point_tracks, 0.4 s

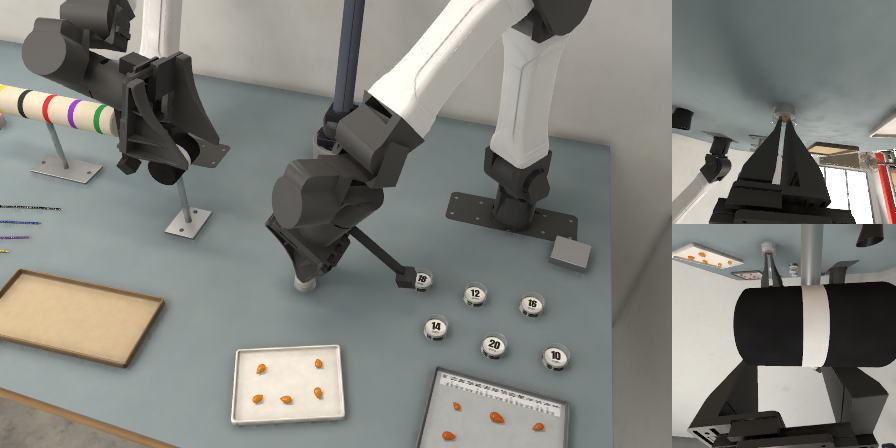R -185 -98 792, 90 40 -14, 35 -51 79, 75. L -41 70 822, -54 42 73, -42 62 -67, 7. Camera 633, 0 -73 -68
0: (118.2, 115.3, 0.809)
1: (175.4, 164.9, 0.754)
2: (213.7, 135.2, 0.829)
10: (354.5, 238.9, 0.735)
11: (300.7, 280.3, 0.813)
12: (309.7, 267.0, 0.831)

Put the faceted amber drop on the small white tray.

0: (118.2, 115.3, 0.809)
1: (175.3, 164.8, 0.754)
2: (213.7, 135.2, 0.829)
10: (355.2, 231.9, 0.713)
11: (300.0, 276.5, 0.790)
12: (308.0, 263.1, 0.807)
